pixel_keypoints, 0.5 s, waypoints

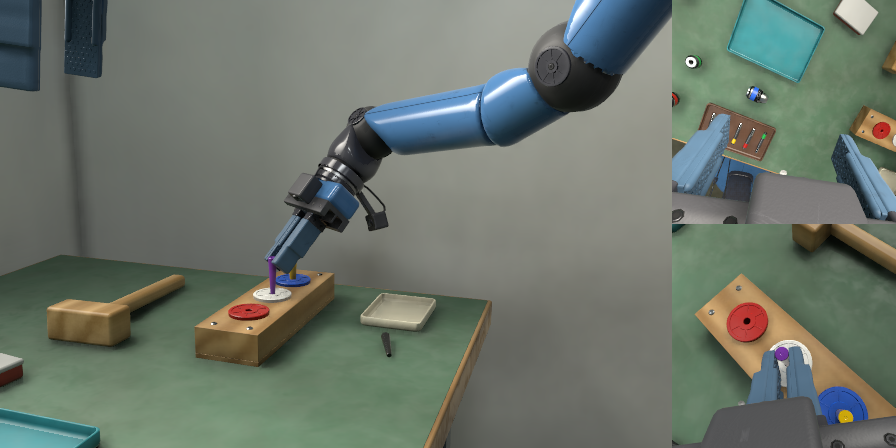R -75 48 962, -56 80 -22, -56 -18 80, 10. L -209 -117 526, -14 95 29, 9 -28 95, 94. Camera 1196, 0 -98 -22

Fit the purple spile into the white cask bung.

R494465503448572508441566499 L222083500
